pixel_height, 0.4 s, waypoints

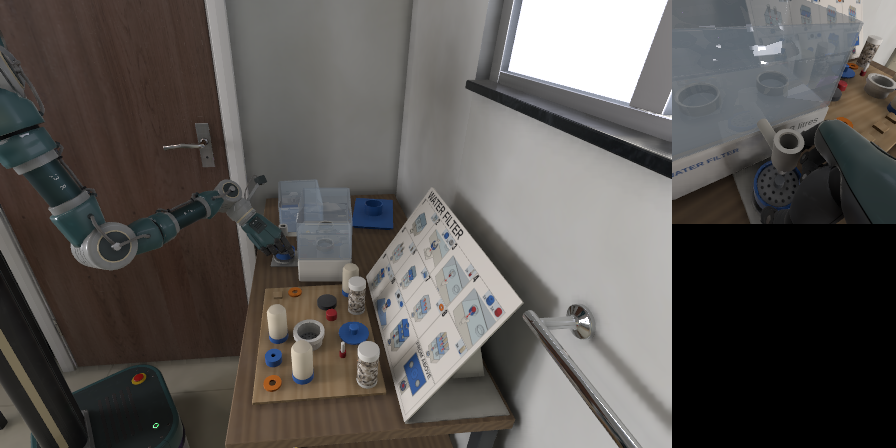R -148 592 915, 35 88 32, 67 0 -74, 33, tips 15 14 124, 15 79 125, 6 45 63, -10 43 56, -22 42 51. Base. Camera 628, 0 49 87, 100 0 0

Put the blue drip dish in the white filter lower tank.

R283251026499500500484t500515498i501485498m500499501r500500500l501499501 B500500500
